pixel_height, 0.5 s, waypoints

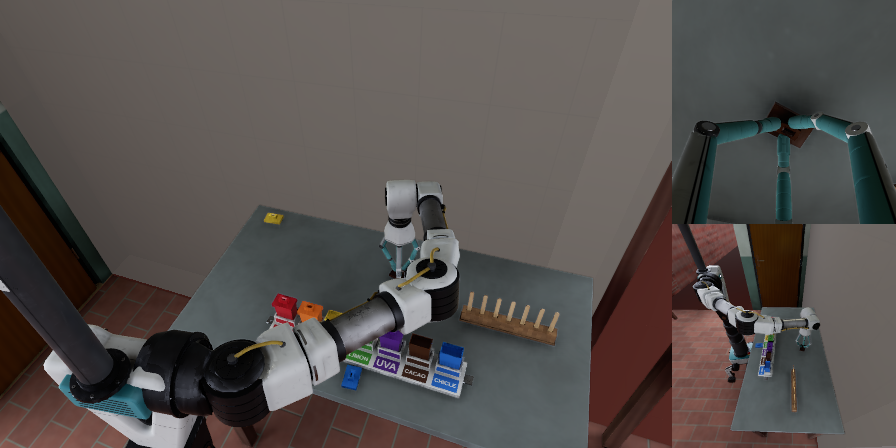R 95 1096 908, 0 100 0, 80 0 -60, 11, tips 0 -10 198, 11 6 199, -11 6 199. Base. Camera 1131, -6 70 71, 100 8 0

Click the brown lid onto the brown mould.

R411300127500481500489t500509497i485493494m515492494 B500500500
